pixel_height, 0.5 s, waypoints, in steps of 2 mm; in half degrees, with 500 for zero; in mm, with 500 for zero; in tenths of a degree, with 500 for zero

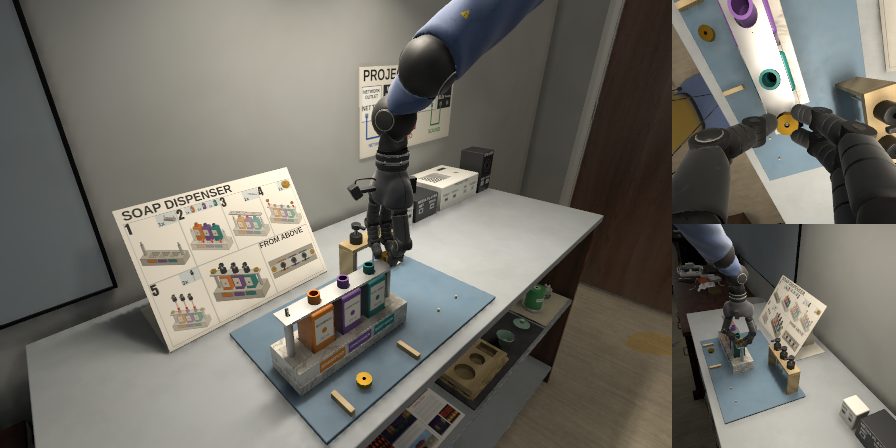R 96 354 622, 0 100 0, -31 0 95, 15, tips 0 -19 176, 15 18 178, -15 19 178. Base. Camera 1341, -1 42 91, 100 3 0

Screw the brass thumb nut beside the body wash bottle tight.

R386251493500596500485t500514494i500489496m500489497 B500500500
